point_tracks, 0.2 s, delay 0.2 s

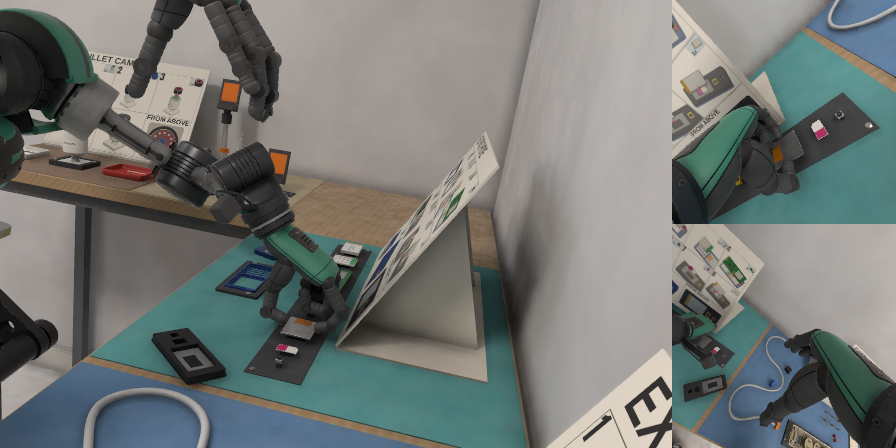R -122 -115 533, -14 95 27, 98 17 -9, 96, tips 15 -12 123, 21 106 124, 4 106 125, -13 107 122, -28 104 102. L -46 139 783, -13 95 27, -97 -18 17, 22, tips 17 -21 107, 17 -71 108, 6 -44 71, -10 -40 63, -21 -39 57. Base. Camera 359, 14 -95 -27
0: (209.7, -51.2, 0.501)
1: (136.6, 84.1, 0.538)
2: (261.8, 103.5, 0.528)
3: (0.015, -0.012, 0.123)
4: (0.021, 0.106, 0.124)
5: (0.004, 0.106, 0.125)
6: (-0.013, 0.107, 0.122)
7: (-0.028, 0.104, 0.102)
10: (311.2, 242.7, 0.750)
11: (285.0, 325.9, 0.786)
12: (315.4, 332.7, 0.779)
13: (0.017, -0.021, 0.107)
14: (0.017, -0.071, 0.108)
15: (0.006, -0.044, 0.071)
16: (-0.010, -0.040, 0.063)
17: (-0.021, -0.039, 0.057)
base: (0.000, 0.000, 0.000)

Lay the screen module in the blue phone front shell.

0: (209.8, -51.4, 0.501)
1: (136.8, 84.0, 0.538)
2: (261.9, 103.4, 0.528)
10: (293.3, 210.1, 0.787)
11: (274.3, 292.1, 0.822)
12: (292.9, 296.0, 0.818)
13: (0.017, -0.024, 0.106)
14: (0.018, -0.066, 0.107)
15: (0.006, -0.044, 0.067)
16: (-0.010, -0.040, 0.059)
17: (-0.020, -0.040, 0.054)
